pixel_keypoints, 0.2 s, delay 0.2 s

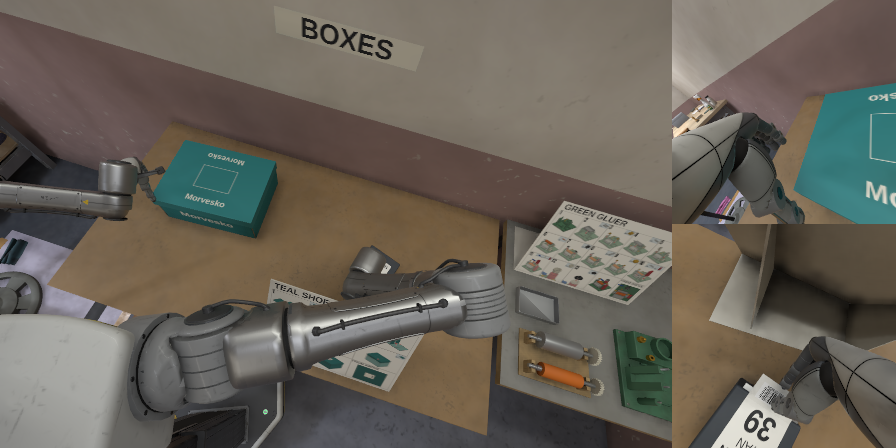R 94 196 1014, 27 -4 96, -53 83 18, 1, tips 16 35 135, 17 59 136, 7 47 80, -11 43 71. L -590 -126 969, -9 39 91, 55 79 -28, 92, tips 10 3 134, 25 -105 136, 7 -104 136, -11 -105 132. Base. Camera 1062, 9 -45 -89

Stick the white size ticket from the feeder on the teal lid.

R520601501528585502526589500t501514496i502491495m500500494r500500495 L292406500319457502307421499t500501500i500500500m500500500r500500500 B500500500
